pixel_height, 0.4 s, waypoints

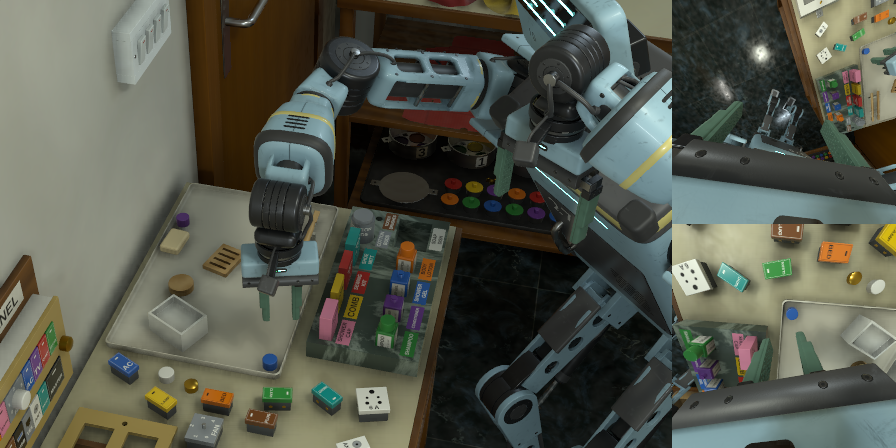R -52 1139 1143, 1 100 1, -100 1 -8, 34. L 276 821 1013, -1 100 0, -68 -1 73, 110. Base. Camera 1255, 2 64 76, 100 -3 0

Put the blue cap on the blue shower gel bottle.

R270345052499505501500 L538207434500501500500 B500500500
